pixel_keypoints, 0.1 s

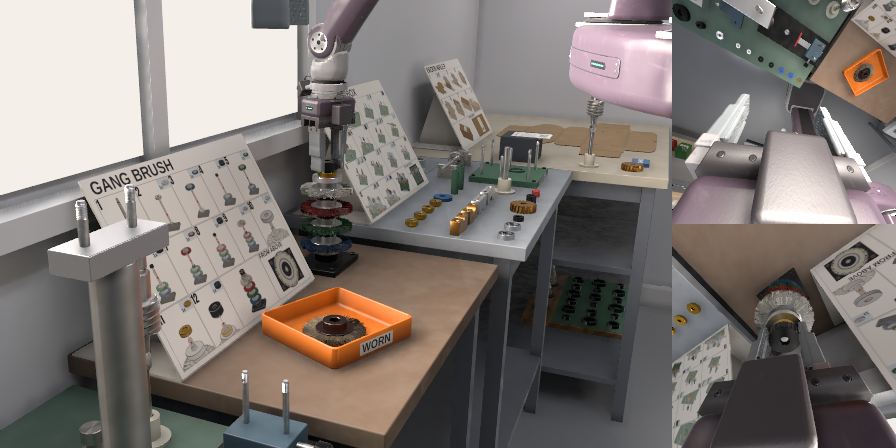R -16 -115 1389, -2 96 29, -72 19 -67, 41. L -44 -174 601, -1 96 29, 11 -29 95, 94. Base. Camera 497, 1 -96 -29

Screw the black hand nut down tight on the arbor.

R492313500500406497481411502 L444071500 B500500500
